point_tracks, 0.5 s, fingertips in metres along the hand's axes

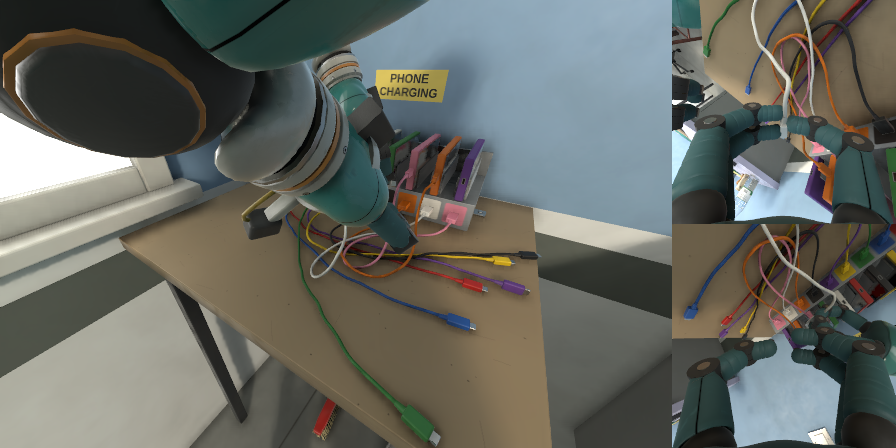R 50 -25 271, 46 13 88, -48 -79 37, 14, tips 0 -16 129, 12 15 131, -12 15 130. L 61 -51 357, 35 93 11, 3 -13 99, 1, tips 0 10 129, 12 -7 130, -12 -9 131. Base. Head 29 32. Camera 252, 0 -85 -53
0: (327.2, 162.7, 0.166)
1: (389.6, 212.1, 0.264)
2: (372.6, 189.0, 0.277)
3 thumb: (0.000, -0.016, 0.129)
4 index: (0.012, 0.015, 0.131)
5 middle: (-0.012, 0.015, 0.130)
10: (348.9, 106.3, 0.344)
11: (376.1, 187.9, 0.367)
12: (378.1, 187.7, 0.346)
13 thumb: (0.000, 0.010, 0.129)
14 index: (0.012, -0.007, 0.130)
15 middle: (-0.012, -0.009, 0.131)
base: (0.000, 0.000, 0.000)
head: (0.498, 0.562)

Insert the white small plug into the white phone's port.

0: (400.1, 86.3, 0.138)
1: (429.0, 221.0, 0.221)
2: (420.5, 192.7, 0.240)
5 middle: (-0.012, 0.014, 0.131)
10: (341.7, 100.5, 0.339)
11: (368.1, 181.3, 0.383)
12: (372.9, 182.1, 0.364)
13 thumb: (0.000, -0.005, 0.119)
14 index: (0.012, 0.003, 0.124)
15 middle: (-0.012, 0.004, 0.123)
